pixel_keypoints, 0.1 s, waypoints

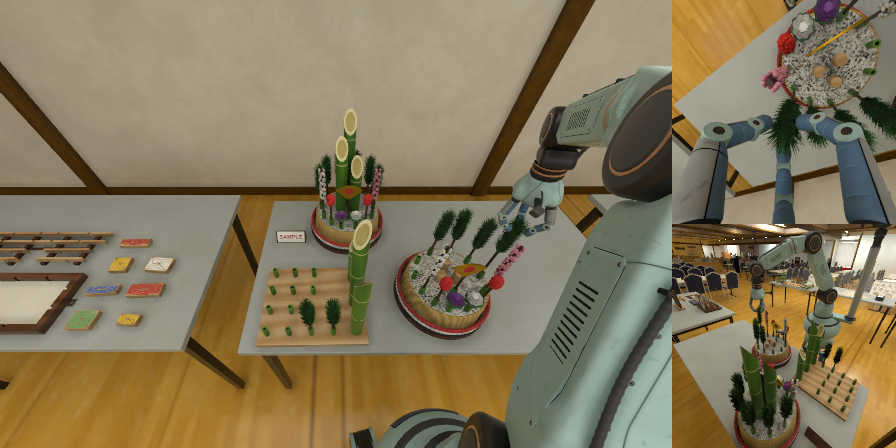R 464 5 640, 10 73 67, -48 -55 68, 31, tips 0 -23 146, 21 12 146, -21 11 146. Base. Camera 817, 0 -68 -73

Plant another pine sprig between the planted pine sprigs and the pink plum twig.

R697450518684513524671501508t500512495i486492494m513490493 B500500500
